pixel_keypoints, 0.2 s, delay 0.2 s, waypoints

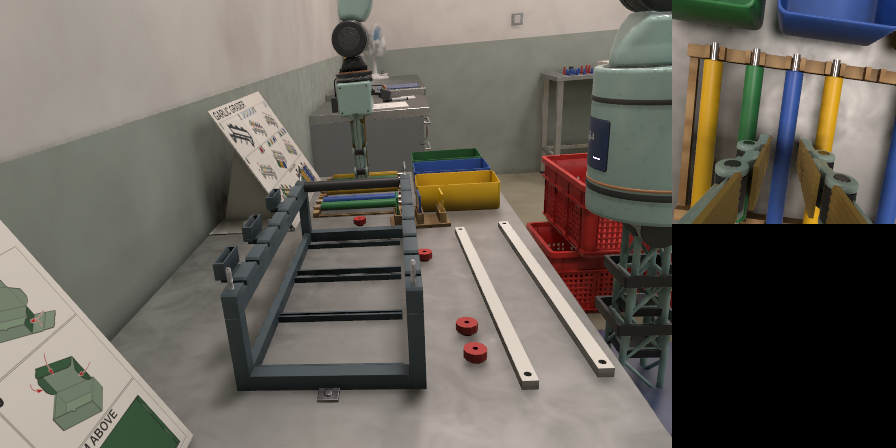R 69 -125 1370, 10 94 32, -11 33 -94, 32. Base. Camera 372, -9 -94 -32

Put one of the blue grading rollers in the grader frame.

R522362501526427501525435501 B500500500
